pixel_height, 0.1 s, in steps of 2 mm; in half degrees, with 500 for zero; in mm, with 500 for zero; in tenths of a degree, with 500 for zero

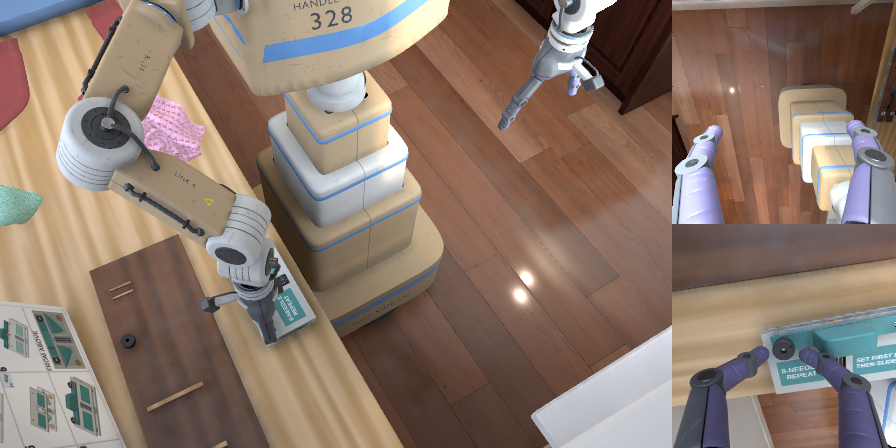R -132 997 391, 0 100 0, -29 0 96, 31, tips 0 -24 145, 0 23 146. L 341 807 704, 0 100 0, -87 0 -50, 126, tips 0 75 146, 0 -74 147. Base. Camera 1778, -1 86 50, 100 1 0

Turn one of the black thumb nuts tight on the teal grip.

R264318391500442500499t500500500i500500500 L539104486 B500500500
